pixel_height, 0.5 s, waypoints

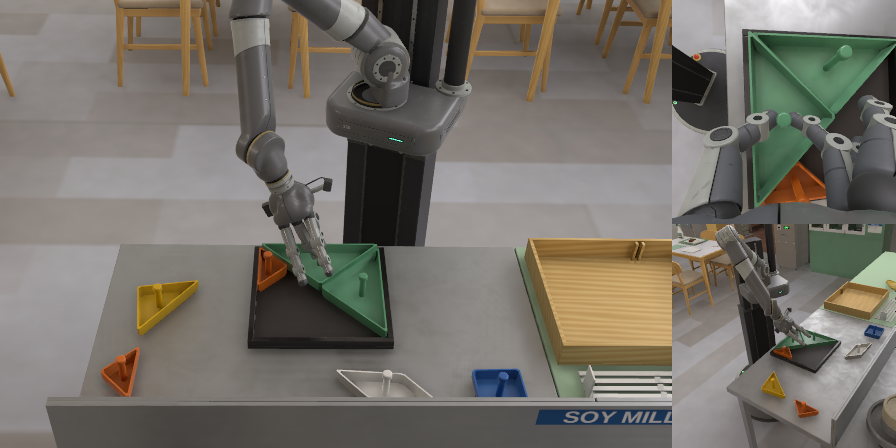R 2 1226 1456, 46 88 -11, -5 -9 -99, 10, tips 0 -19 176, 30 103 172, 0 14 178, -30 112 168. Base. Camera 1301, 2 62 78, 100 -3 0

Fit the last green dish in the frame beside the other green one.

R318249067500500500490t500505498i500500500m500494498r500501499 B500500500
